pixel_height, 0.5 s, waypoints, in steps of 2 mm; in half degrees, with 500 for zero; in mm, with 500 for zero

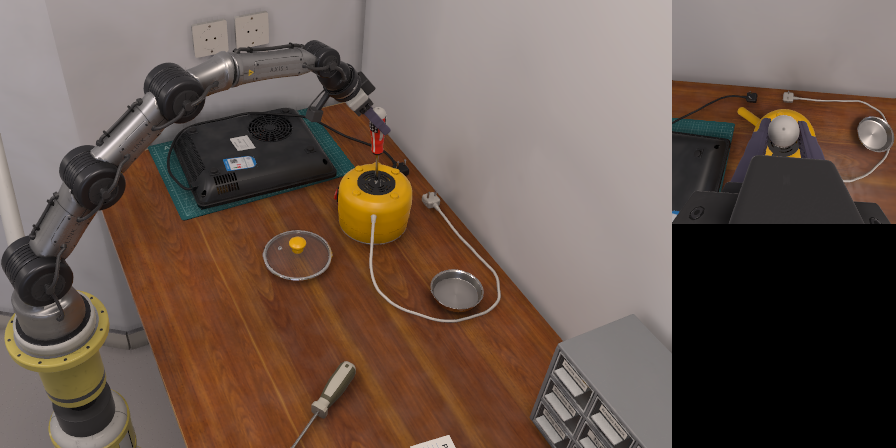R 120 903 1266, 52 79 31, 44 6 -89, 33. Camera 1934, 2 69 73, 100 -3 0

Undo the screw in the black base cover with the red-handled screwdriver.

R378123514495421498467
